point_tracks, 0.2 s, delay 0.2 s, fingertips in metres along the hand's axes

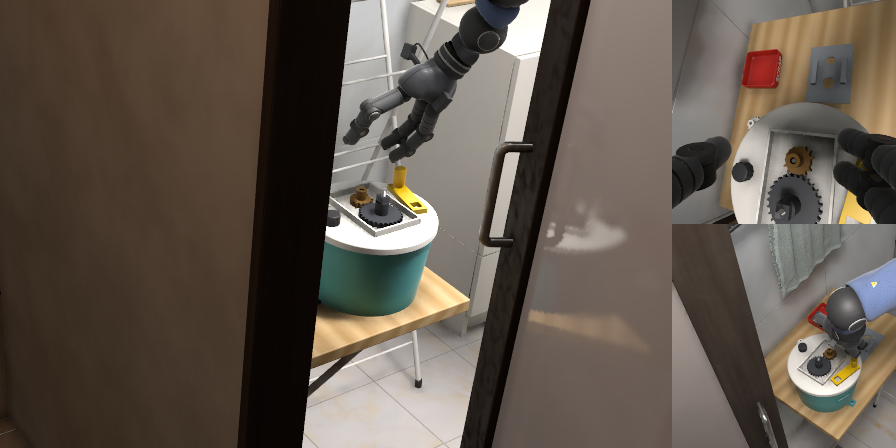R 66 -141 1891, -63 64 44, 64 11 76, 87, tips 0 -56 177, 15 54 178, -15 54 178. Base. Camera 1083, 10 -86 -50
0: (421.9, 90.6, 1.838)
1: (354.6, 134.1, 1.850)
2: (393.3, 144.7, 1.932)
3 thumb: (0.000, -0.056, 0.177)
4 index: (0.015, 0.054, 0.178)
5 middle: (-0.015, 0.054, 0.178)
base: (0.000, 0.000, 0.000)

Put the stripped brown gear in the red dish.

0: (441.9, 109.6, 1.825)
1: (371.0, 148.5, 1.833)
2: (407.0, 160.7, 1.918)
3 thumb: (0.000, -0.055, 0.177)
base: (0.000, 0.000, -0.001)
